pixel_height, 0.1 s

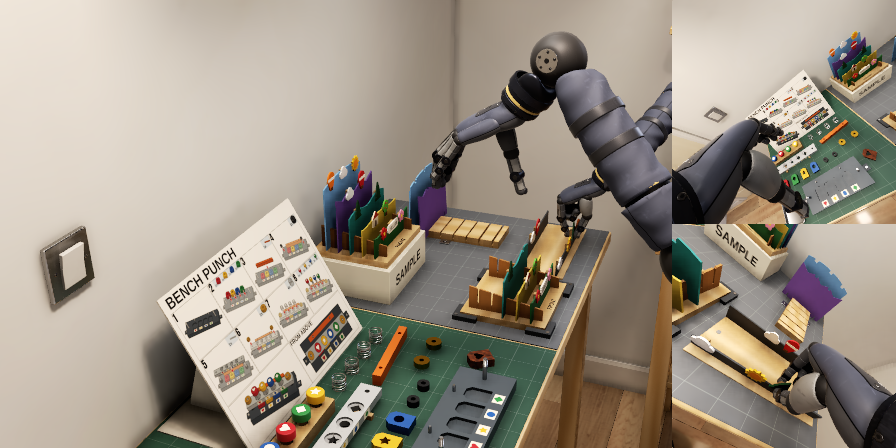R 502 883 1776, 0 100 0, -90 -1 44, 0, tips 15 36 124, 16 56 126, 7 43 71, -10 40 63, -21 40 57. L 194 498 1179, 0 100 0, 89 0 -45, 96, tips 15 12 123, 21 -106 124, 4 -106 125, -13 -107 122, -28 -104 102. Base. Camera 929, -2 43 90, 100 4 0

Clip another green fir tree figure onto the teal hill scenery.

R567224072500500500500t501511497i502488496m500500497r500500497l501501498 L481181432 B500500500
